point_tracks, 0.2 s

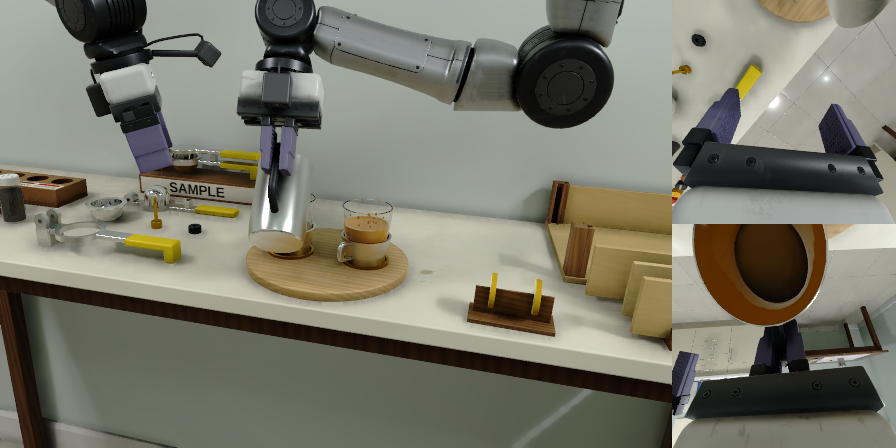R -70 -73 659, -7 99 -10, 100 6 -5, 10. L -226 -92 692, 22 89 39, 28 33 -90, 94. Base. Camera 331, 4 -94 -34
0: (283.8, 64.6, 0.672)
1: (263.6, 161.2, 0.660)
2: (288.4, 162.6, 0.659)
10: (118.1, 51.3, 0.644)
11: (152.9, 159.5, 0.640)
12: (154.6, 140.1, 0.743)
base: (0.000, 0.000, 0.000)

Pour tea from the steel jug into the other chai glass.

0: (283.9, 62.6, 0.677)
1: (267.5, 157.8, 0.661)
2: (284.2, 158.7, 0.660)
10: (118.2, 51.4, 0.644)
11: (153.1, 159.6, 0.640)
12: (154.8, 140.2, 0.742)
